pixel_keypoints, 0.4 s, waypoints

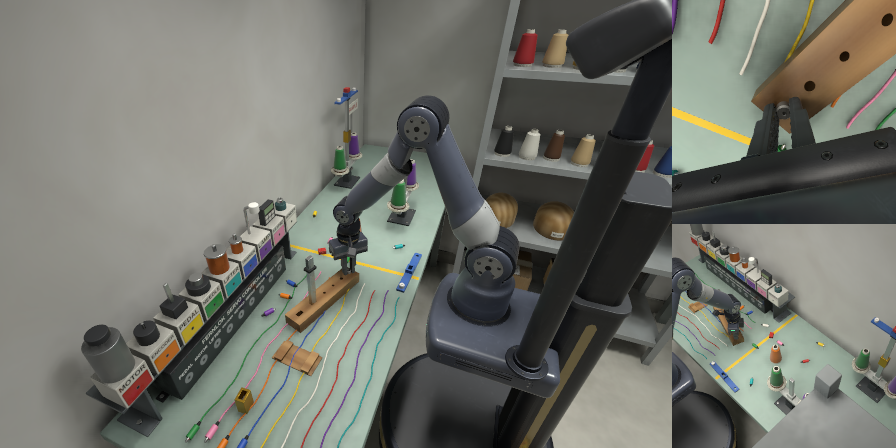R 40 145 1163, 2 82 57, -93 23 -30, 15. Base. Camera 830, -2 -82 -57

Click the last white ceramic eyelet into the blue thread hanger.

R515513495517557493512559497
